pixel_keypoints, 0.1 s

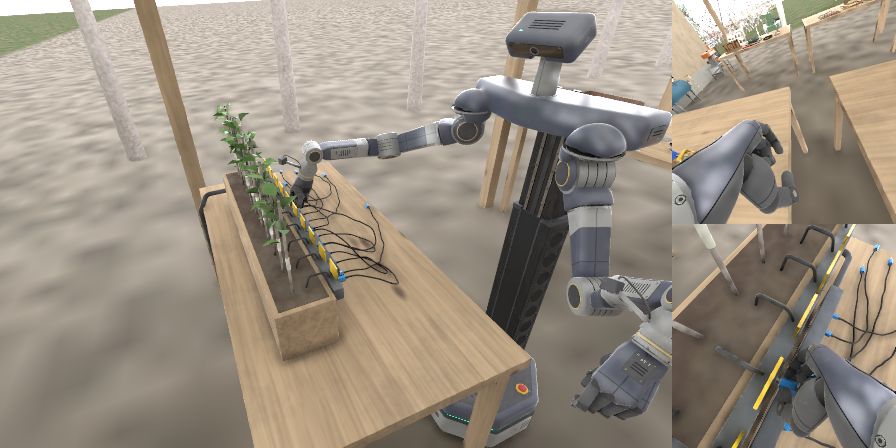R -155 -50 1381, -6 100 -4, -40 2 92, 0, tips 14 38 104, 18 60 108, 6 45 63, -10 43 56, -22 42 51. L 439 307 648, -16 69 70, 73 -40 56, 15, tips 17 -26 107, 17 -68 107, 6 -44 74, -10 -40 66, -22 -39 60. Base. Camera 854, -5 -84 -55

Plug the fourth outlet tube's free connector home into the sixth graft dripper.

R459433496458479496456479496t509527479i508468474m500500500r500500500l500500500 L788712499743745497737762502i500500500m500500500r500500500l500500500 B500500500
